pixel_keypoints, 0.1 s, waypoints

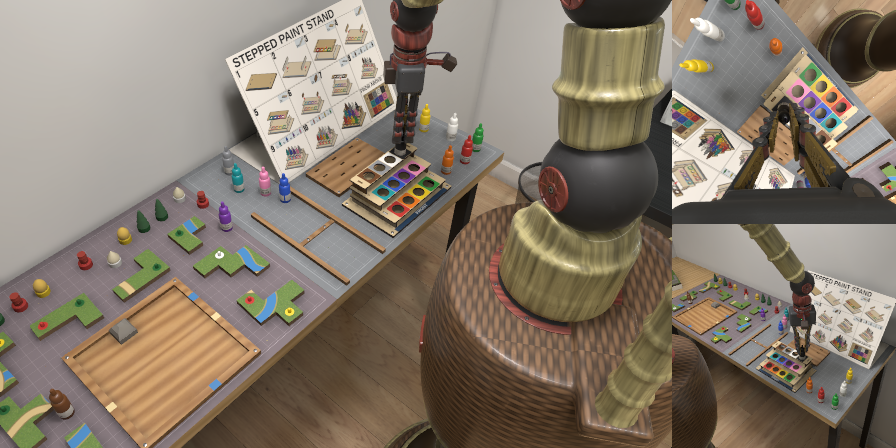R 143 -200 1294, 0 70 72, 5 72 -69, 17. Base. Camera 1722, 0 -69 -72

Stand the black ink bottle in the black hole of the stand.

R569294505564358503566372506 B500500500
